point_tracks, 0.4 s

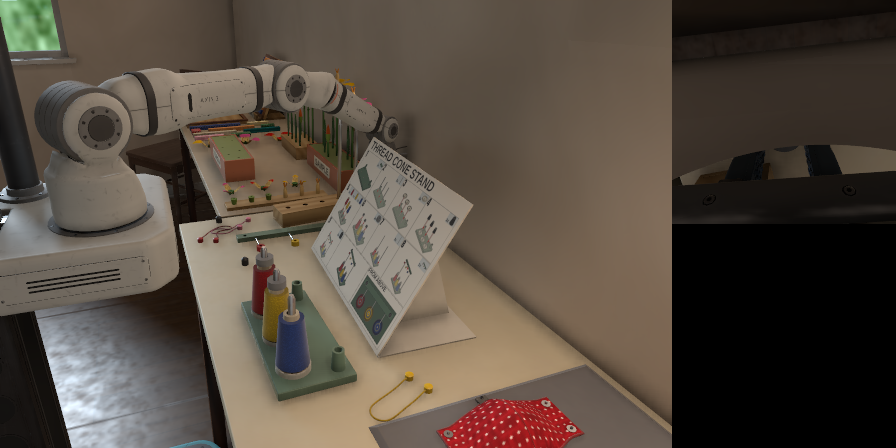R 132 -47 1463, 6 90 43, 34 39 -86, 30. Base. Camera 576, 1 -91 -41
0: (381.7, 165.4, 1.411)
1: (378.8, 202.9, 1.485)
2: (386.3, 209.5, 1.442)
base: (0.000, 0.000, 0.000)

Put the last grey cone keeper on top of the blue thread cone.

0: (382.2, 153.5, 1.397)
1: (379.7, 192.2, 1.469)
2: (386.5, 197.9, 1.430)
